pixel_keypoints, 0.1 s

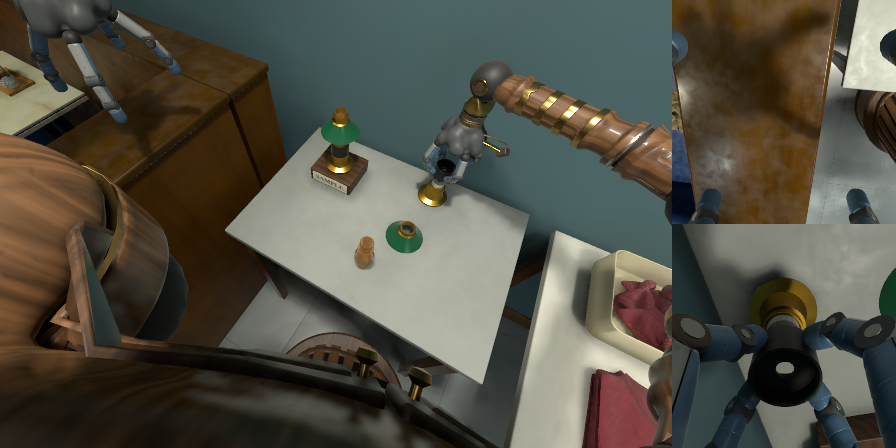R 338 -170 835, 0 51 86, -100 2 -2, 51, tips 0 -33 178, 35 0 179, 0 37 178, -36 0 178. L -453 -309 560, -6 39 92, 95 -25 17, 195, tips 0 110 179, 110 0 179, 0 -110 179, -110 0 179. Camera 1593, 0 -50 -86

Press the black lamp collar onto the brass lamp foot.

R623373501617418501598417501t500532481i454500470m499455471r544499472 L234181499
